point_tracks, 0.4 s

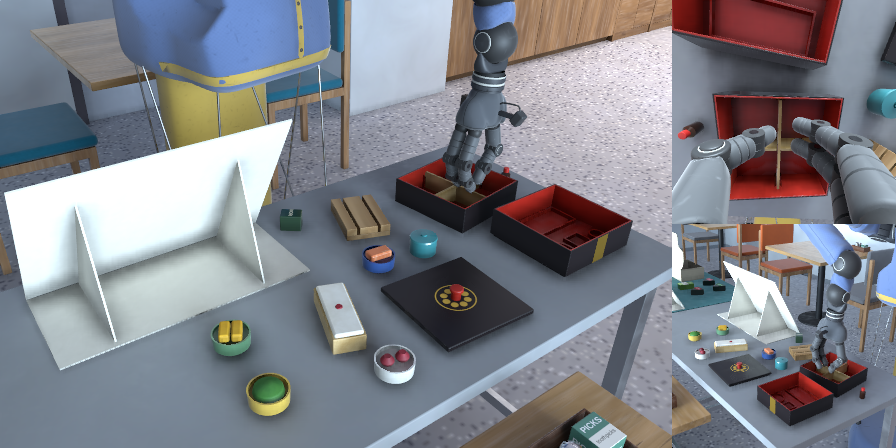R 264 -91 1272, -6 88 48, -75 28 -60, 20, tips 0 -22 176, 15 20 178, -15 20 178. Camera 653, 0 -85 -52
0: (480.8, 117.4, 1.215)
1: (476.8, 173.9, 1.284)
2: (464.2, 178.6, 1.260)
3: (0.000, -0.022, 0.176)
4: (0.015, 0.020, 0.178)
5: (-0.015, 0.020, 0.178)

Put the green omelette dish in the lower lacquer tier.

0: (455.3, 114.4, 1.157)
1: (465.6, 175.2, 1.219)
2: (437.5, 180.7, 1.196)
3: (0.000, -0.033, 0.177)
4: (0.015, 0.031, 0.178)
5: (-0.015, 0.031, 0.179)
